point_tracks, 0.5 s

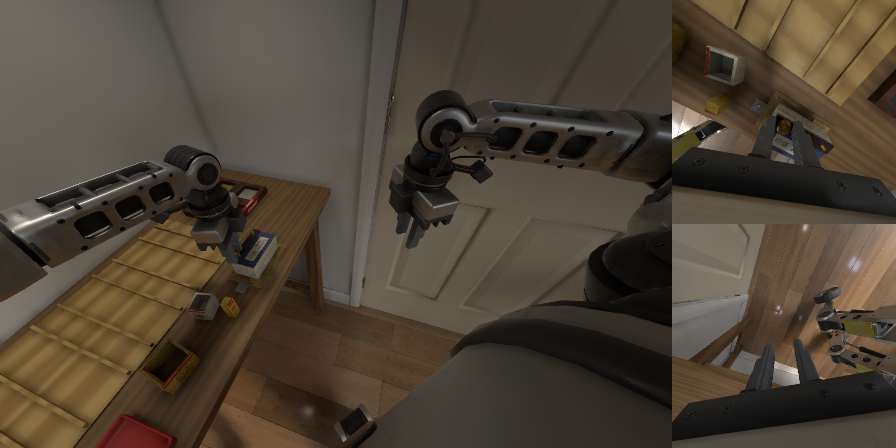R 133 20 448, 0 71 71, 31 67 -67, 27. L -221 61 521, 0 71 71, -3 -71 71, 24. Base. Head -31 45. Camera 486, 0 -71 -71
0: (422.9, 180.2, 0.364)
1: (399.8, 225.0, 0.464)
2: (412.9, 242.9, 0.433)
10: (213.2, 209.8, 0.436)
11: (235.7, 243.3, 0.537)
12: (230.3, 259.2, 0.506)
base: (0.000, 0.000, 0.000)
head: (-0.542, 0.787)

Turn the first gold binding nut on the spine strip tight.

0: (423.0, 180.3, 0.364)
1: (399.9, 225.1, 0.464)
2: (412.9, 242.9, 0.433)
10: (213.1, 209.8, 0.436)
11: (235.8, 245.3, 0.532)
12: (230.1, 257.2, 0.509)
